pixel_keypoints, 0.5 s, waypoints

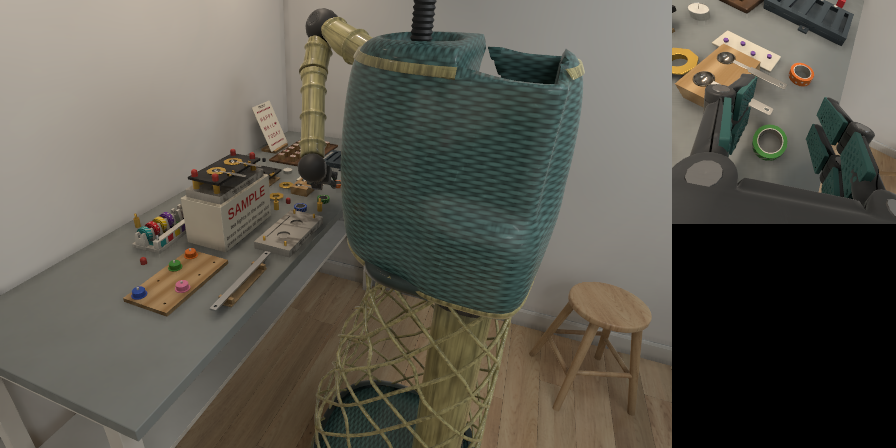R -44 -156 1591, 12 6 99, 99 11 -13, 62. Base. Camera 1575, 2 -87 -49

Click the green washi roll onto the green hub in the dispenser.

R481446518476451516498455516 B500500500
